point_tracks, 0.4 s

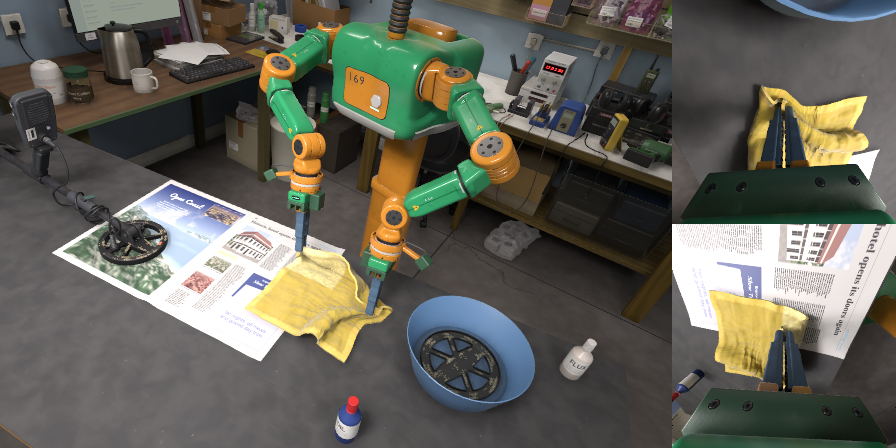R -80 48 973, -11 90 41, 40 -34 85, 2. L 76 179 925, -16 88 44, -40 35 -85, 3. Camera 721, 11 -78 -61
0: (303.8, 194.6, 0.924)
1: (297.4, 246.0, 0.964)
2: (302.0, 242.2, 0.983)
10: (382.1, 259.3, 0.872)
11: (368.5, 309.3, 0.915)
12: (372.0, 304.0, 0.934)

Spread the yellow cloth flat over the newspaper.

0: (303.7, 194.8, 0.923)
1: (297.6, 246.0, 0.965)
2: (301.7, 242.6, 0.982)
10: (389.5, 262.2, 0.870)
11: (375.8, 312.1, 0.914)
12: (378.8, 307.2, 0.931)
